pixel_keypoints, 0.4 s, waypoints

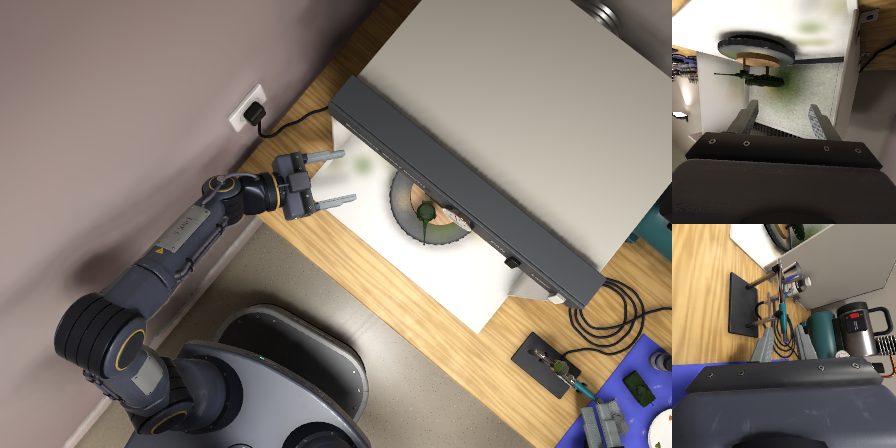R 471 342 1062, -10 -90 42, 30 -43 -85, 30. L 13 -87 1072, 92 -21 32, -25 -97 8, 72. Camera 1190, 0 -8 -100

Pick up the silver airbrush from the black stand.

R772857512743760511761753512 L444447500500392500512464500
